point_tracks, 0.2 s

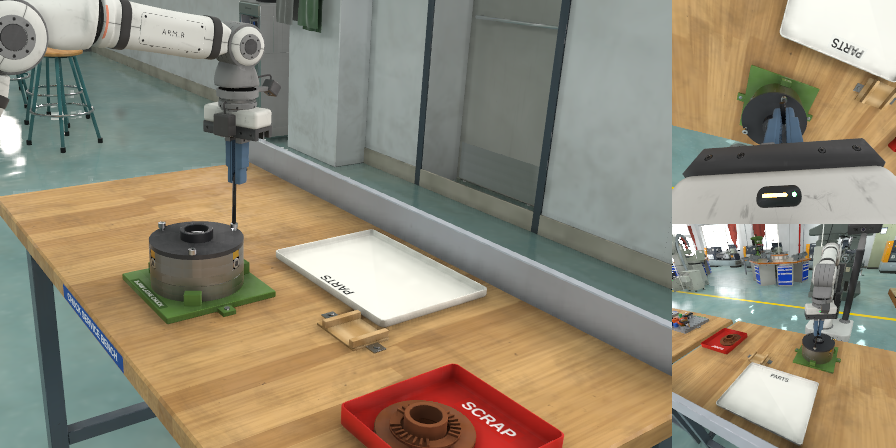R -171 -83 1316, -5 94 33, 86 21 -47, 5. Camera 580, 4 -94 -35
0: (236.5, 106.0, 1.277)
1: (230.4, 173.7, 1.322)
2: (242.1, 176.3, 1.310)

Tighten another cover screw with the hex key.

0: (237.7, 106.7, 1.277)
1: (233.3, 174.4, 1.322)
2: (241.1, 176.9, 1.310)
